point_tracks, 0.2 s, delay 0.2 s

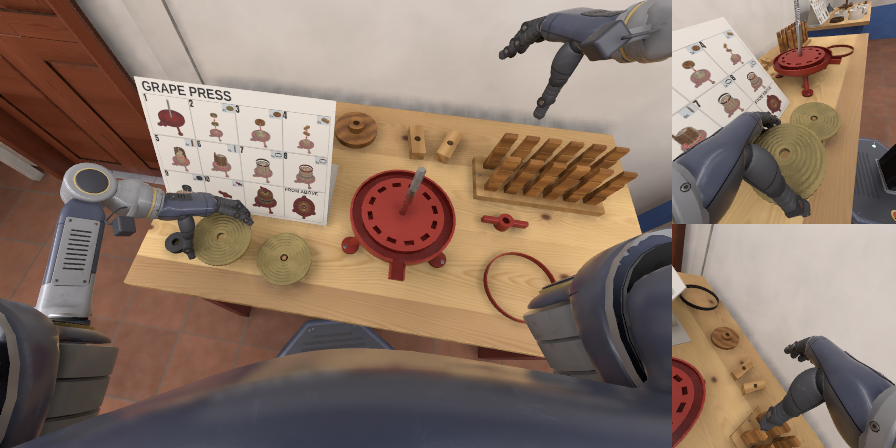R 302 -230 469, -5 26 96, -29 -93 24, 96, tips 15 -12 123, 21 106 124, 4 106 125, -13 107 122, -28 104 102. L -247 30 632, 26 68 68, -82 53 -22, 96, tips 16 21 118, 21 -115 119, 3 -114 121, -13 -110 120, -28 -104 102. Base. Head -5 65. Camera 681, 0 -42 -91
0: (590.0, 6.4, 0.353)
1: (539.8, 109.6, 0.455)
2: (507.7, 50.8, 0.483)
3: (0.015, -0.012, 0.123)
4: (0.021, 0.106, 0.124)
5: (0.004, 0.106, 0.125)
6: (-0.013, 0.107, 0.122)
7: (-0.028, 0.104, 0.102)
10: (186.6, 195.4, 0.550)
11: (195.9, 251.7, 0.619)
12: (244.3, 222.4, 0.644)
13: (0.016, 0.021, 0.118)
14: (0.021, -0.115, 0.119)
15: (0.003, -0.114, 0.121)
16: (-0.013, -0.110, 0.120)
17: (-0.028, -0.104, 0.102)
base: (0.000, 0.000, 0.000)
head: (-0.089, 1.135)

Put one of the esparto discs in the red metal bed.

0: (590.3, 6.3, 0.353)
1: (540.0, 109.5, 0.455)
2: (508.0, 50.7, 0.483)
10: (213.3, 167.8, 0.492)
11: (218.1, 232.9, 0.562)
12: (271.8, 203.8, 0.585)
13: (0.014, 0.015, 0.119)
14: (0.021, -0.104, 0.123)
15: (0.004, -0.110, 0.122)
16: (-0.013, -0.108, 0.121)
17: (-0.028, -0.105, 0.102)
